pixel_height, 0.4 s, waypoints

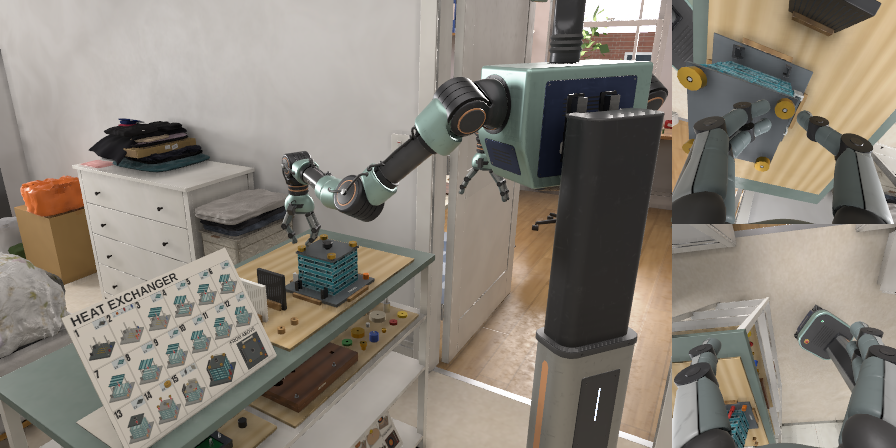R 491 533 1763, 1 100 -1, 79 -1 -61, 126, tips 0 -80 143, 12 78 144, -12 79 144. L -122 582 1506, 1 100 0, -95 1 32, 29, tips 0 23 145, 12 -23 146, -12 -22 146. Base. Camera 759, -1 33 94, 100 3 0

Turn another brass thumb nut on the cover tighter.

R482193227500500500500t500501500i500500500m500500500 L311237191499415500503t500501500i500500501m500498500 B500500500
